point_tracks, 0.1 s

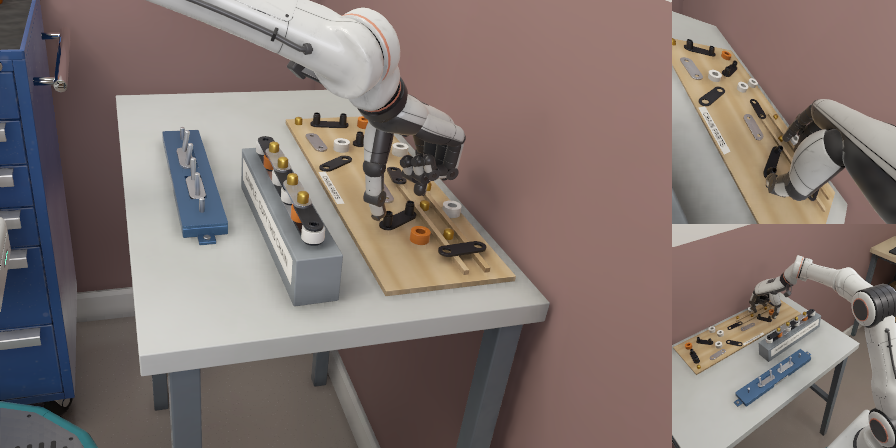R 95 -42 1048, -2 83 56, 71 -38 59, 46, tips 21 20 176, 21 113 178, 9 62 105, -14 57 94, -31 56 84. Base. Camera 1392, 8 -86 -51
0: (405.7, 120.5, 0.981)
1: (384.3, 202.5, 1.028)
2: (413.7, 186.4, 1.067)
3: (0.021, 0.020, 0.176)
4: (0.021, 0.113, 0.178)
5: (0.009, 0.062, 0.105)
6: (-0.014, 0.057, 0.094)
7: (-0.031, 0.056, 0.084)
base: (0.000, 0.000, 0.000)

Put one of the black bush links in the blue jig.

0: (404.5, 127.9, 0.986)
1: (383.3, 209.2, 1.034)
2: (412.9, 192.8, 1.073)
4: (0.021, 0.114, 0.178)
7: (-0.031, 0.056, 0.085)
